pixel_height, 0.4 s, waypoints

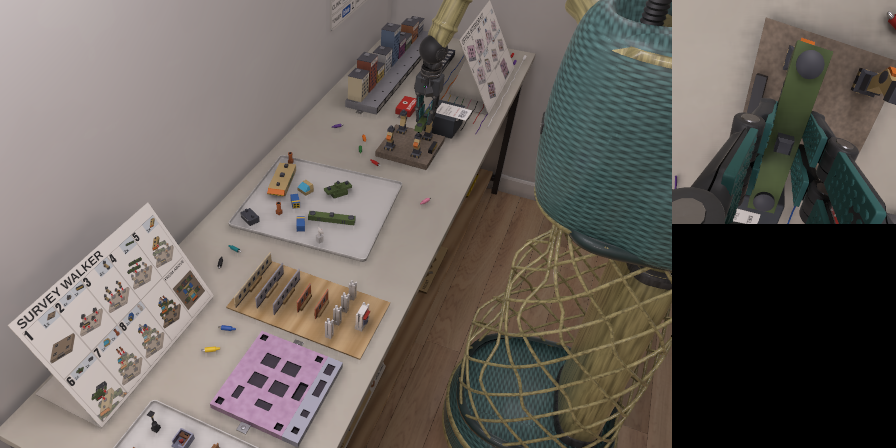R 301 1043 1738, 0 100 0, -90 0 44, 24. Base. Camera 1188, 0 66 75, 100 -1 0

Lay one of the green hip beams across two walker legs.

R424116139501500500476 B501500499
